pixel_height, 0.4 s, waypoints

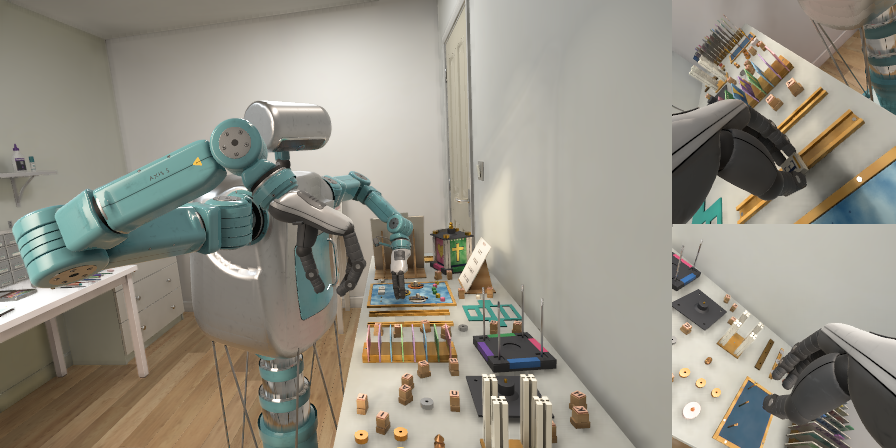R -21 173 529, 0 100 0, 98 0 -22, 19, tips 15 30 124, 22 65 126, 4 64 125. L 166 444 1205, 1 100 2, 15 -2 99, 20, tips 15 -28 125, 21 -64 126, 4 -63 126. Base. Camera 507, -1 17 99, 100 8 0

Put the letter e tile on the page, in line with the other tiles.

R330282334500500500501t500500500i500500500m500500500 L398292063500500500485t501494499i500504499m500502499 B501497612
